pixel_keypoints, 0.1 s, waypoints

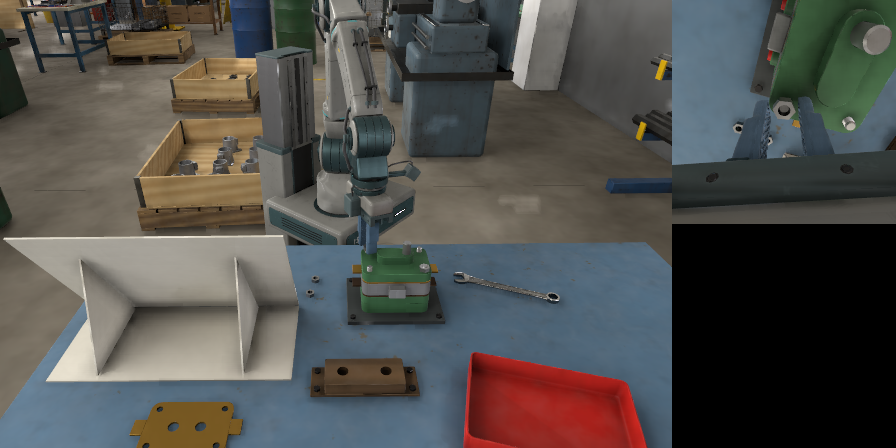R 63 39 940, 1 86 51, 38 47 -80, 24. Base. Camera 635, -1 -86 -51

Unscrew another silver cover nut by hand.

R532448501533521499528536503 B500500500
